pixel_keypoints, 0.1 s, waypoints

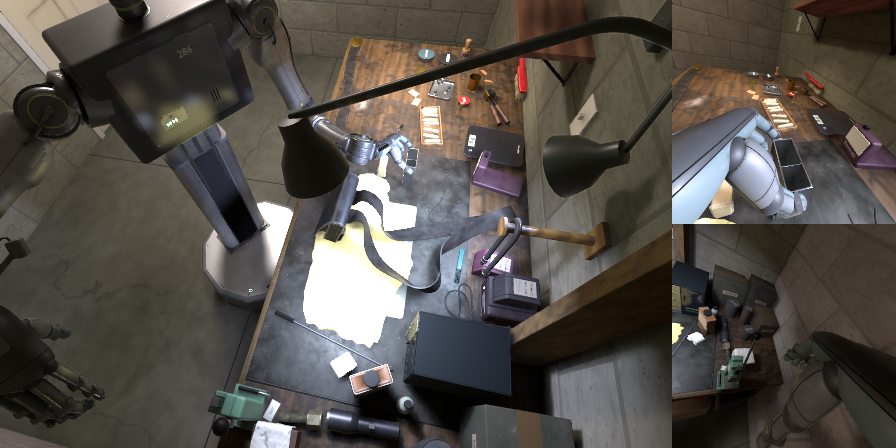R -427 230 581, 5 50 87, 66 64 -40, 114, tips 18 -11 147, 25 123 149, 5 124 149, -15 124 145, -33 122 123. L 265 -231 1256, 72 47 51, -21 85 -48, 55, tips 18 -4 148, 18 -102 149, 7 -52 83, -12 -48 74, -25 -47 67. Camera 1886, -5 -50 -87

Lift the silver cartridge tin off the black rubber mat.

R199693497247662498282744512t500507501i500495500m500495500r500495500l500496502 L552363472574404476576384471t501476499i501522498m500500495r500500497l501500497
